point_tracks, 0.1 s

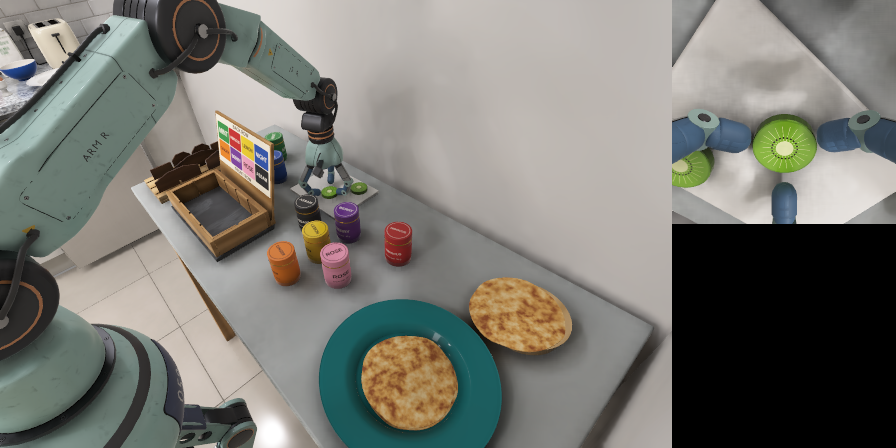R -16 -87 929, 11 74 66, -80 -33 50, 48, tips 0 -32 133, 28 16 133, -27 16 133. Base. Camera 565, -10 -75 -66
0: (322.5, 148.3, 0.850)
1: (339.2, 193.0, 0.912)
2: (318.5, 185.6, 0.946)
3: (0.000, -0.032, 0.133)
4: (0.028, 0.016, 0.133)
5: (-0.027, 0.016, 0.133)
base: (0.000, 0.000, 0.000)

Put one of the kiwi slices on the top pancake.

0: (322.7, 150.2, 0.853)
1: (339.4, 194.5, 0.916)
2: (318.8, 187.2, 0.950)
3: (0.000, -0.032, 0.132)
4: (0.027, 0.015, 0.133)
5: (-0.028, 0.016, 0.133)
